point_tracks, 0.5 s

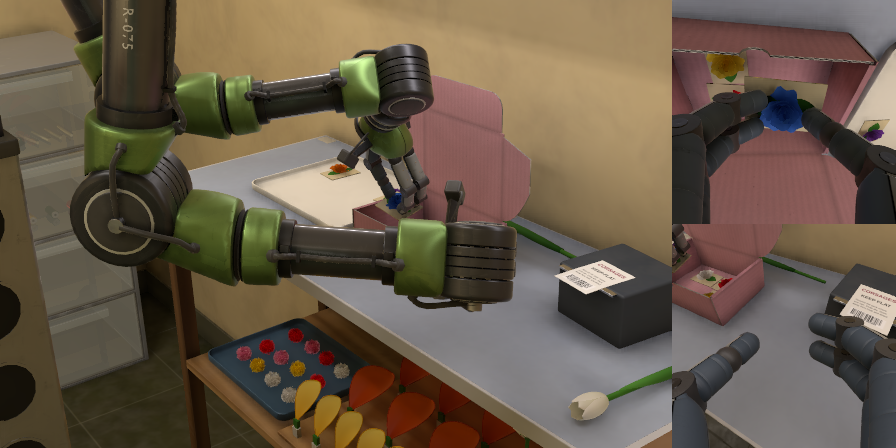R 171 39 1206, 43 2 90, 90 4 -43, 37, tips 0 -27 145, 12 26 147, -12 26 147. L 92 -42 1474, 21 77 61, -59 -40 70, 27, tips 0 22 146, 12 -21 146, -12 -23 147. Base. Camera 651, -4 -92 -40
0: (443.2, 256.3, 1.098)
1: (454.2, 254.2, 1.218)
2: (499.2, 256.6, 1.194)
3: (0.000, -0.027, 0.145)
4: (0.012, 0.026, 0.147)
5: (-0.012, 0.026, 0.147)
10: (382.7, 127.8, 1.402)
11: (387.5, 188.8, 1.491)
12: (407.4, 200.6, 1.458)
13: (0.000, 0.022, 0.146)
14: (0.012, -0.021, 0.146)
15: (-0.012, -0.023, 0.147)
base: (0.000, 0.000, 0.000)

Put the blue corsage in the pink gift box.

0: (443.5, 256.5, 1.098)
1: (454.3, 254.3, 1.219)
2: (499.6, 256.7, 1.194)
3: (0.000, -0.028, 0.145)
4: (0.012, 0.026, 0.146)
5: (-0.012, 0.026, 0.146)
10: (394.8, 162.2, 1.442)
11: (391.9, 225.5, 1.521)
12: (404.8, 234.5, 1.499)
13: (0.000, 0.017, 0.143)
14: (0.012, -0.017, 0.145)
15: (-0.012, -0.018, 0.146)
